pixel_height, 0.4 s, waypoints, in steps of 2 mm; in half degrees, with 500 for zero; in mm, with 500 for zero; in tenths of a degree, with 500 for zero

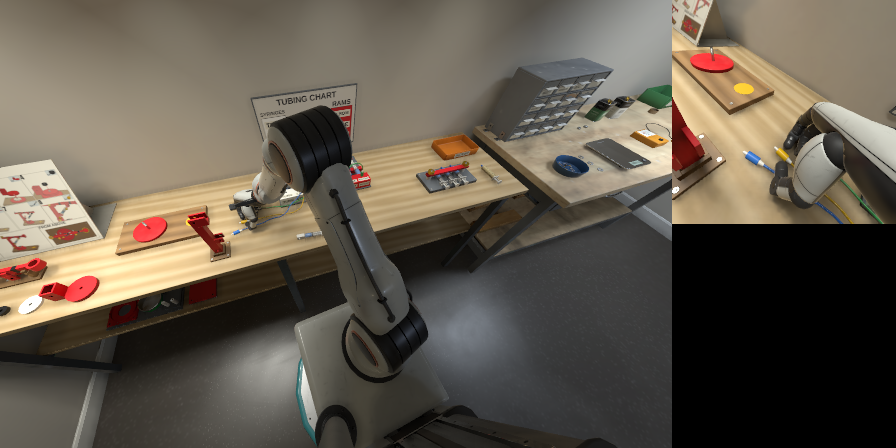R -367 738 547, -23 95 -20, -64 1 77, 13, tips 24 42 155, 24 91 157, 8 62 105, -14 57 94, -31 56 85. Base. Camera 1589, 0 81 59, 100 0 0

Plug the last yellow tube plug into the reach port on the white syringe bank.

R246222422500501501494t500507500i501494499m500500500l500500500 B500500500
